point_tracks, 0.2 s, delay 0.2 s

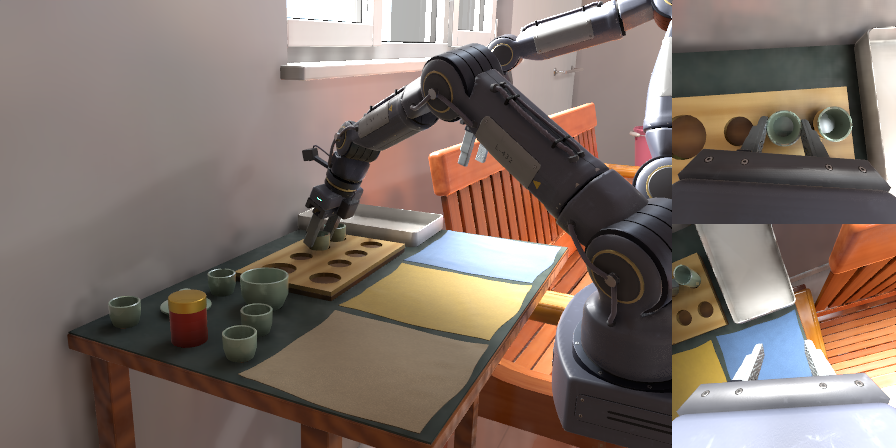R 290 -140 1375, -20 88 42, 69 -18 70, 58. L -35 26 1305, -35 79 50, 61 -21 76, 46. Base. Camera 411, 0 -96 -27
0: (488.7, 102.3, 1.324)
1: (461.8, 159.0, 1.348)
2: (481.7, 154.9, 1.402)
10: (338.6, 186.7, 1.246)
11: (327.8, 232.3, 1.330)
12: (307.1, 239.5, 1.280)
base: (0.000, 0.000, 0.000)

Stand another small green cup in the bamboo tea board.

0: (488.8, 102.3, 1.324)
1: (461.8, 158.9, 1.347)
2: (481.7, 154.8, 1.402)
10: (338.7, 186.7, 1.246)
11: (330.2, 231.5, 1.336)
12: (304.7, 240.4, 1.275)
